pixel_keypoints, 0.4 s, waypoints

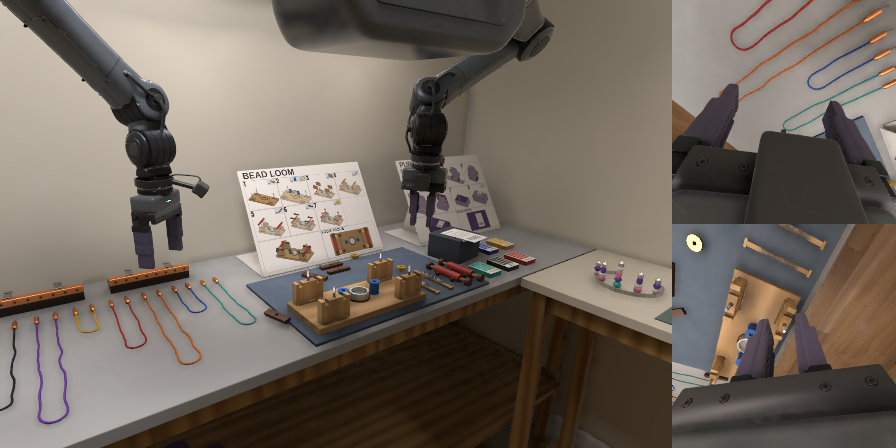R 199 -9 990, -2 96 27, 94 12 -33, 26. L -347 57 846, -2 96 28, 16 -28 95, 94. Base. Camera 457, 2 -96 -28

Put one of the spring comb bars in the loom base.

R595423543581495535599496549 L320454499 B500500500
